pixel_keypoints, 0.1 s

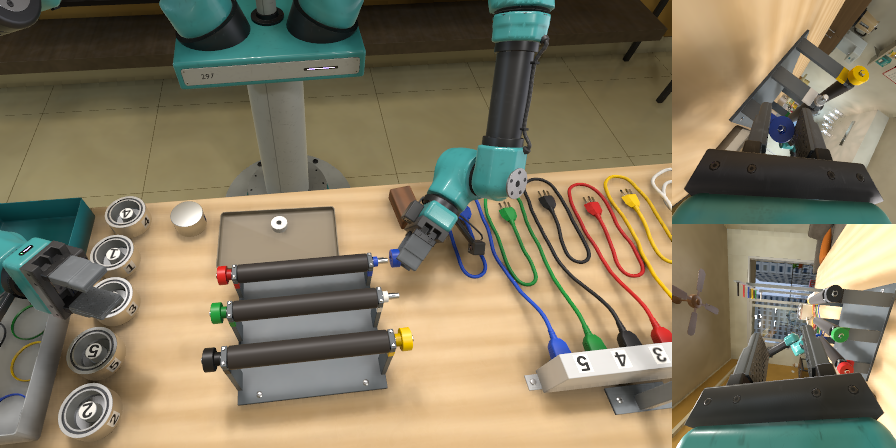R -306 86 544, 95 19 -25, 2 76 65, 44. L 123 62 741, -57 82 -12, 7 -10 -99, 31. Camera 714, 2 -56 -83

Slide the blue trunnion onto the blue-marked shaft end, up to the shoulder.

R190568500252574500271623500 L603470500567553520565554480
